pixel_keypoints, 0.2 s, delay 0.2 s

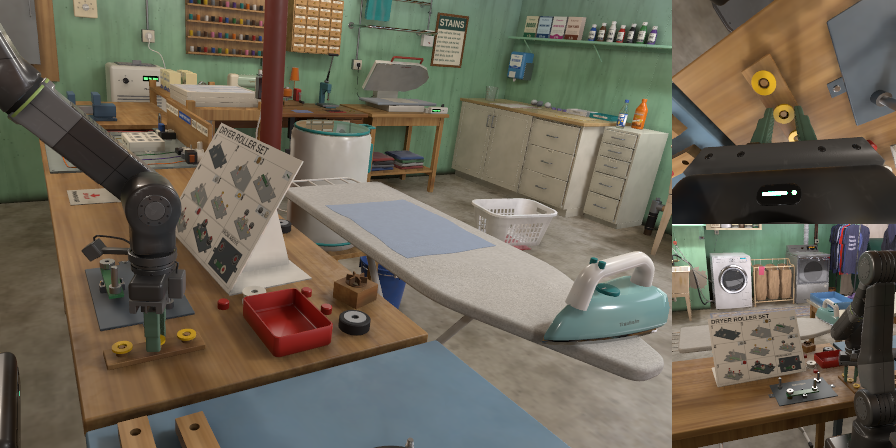R -286 179 829, -8 94 34, -10 -34 93, 29. Base. Camera 501, 9 -94 -34

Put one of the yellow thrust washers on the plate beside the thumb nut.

R317544495319654511322643479 B500500500
